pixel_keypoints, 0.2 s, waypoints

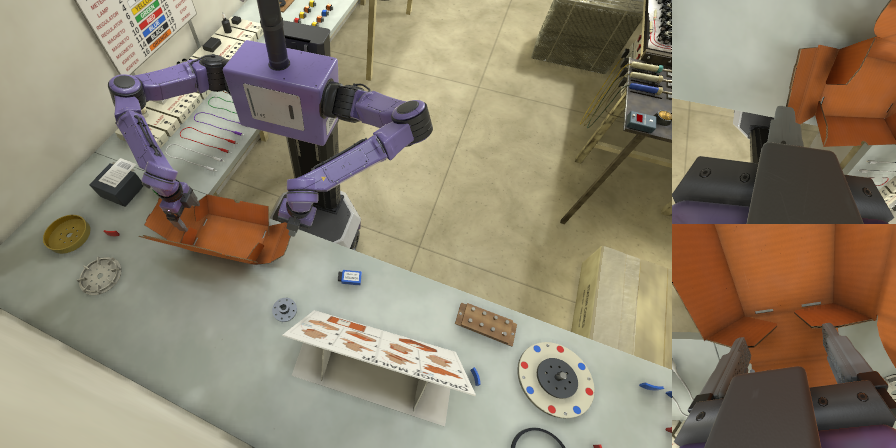R -475 -28 1219, 4 49 87, -22 85 -47, 86. L -128 19 1130, -21 49 85, -95 -30 -6, 0. Base. Camera 1105, -3 -52 -85

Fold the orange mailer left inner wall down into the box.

R338456506360465508346511505 L468491528456516525466521527 B500500500
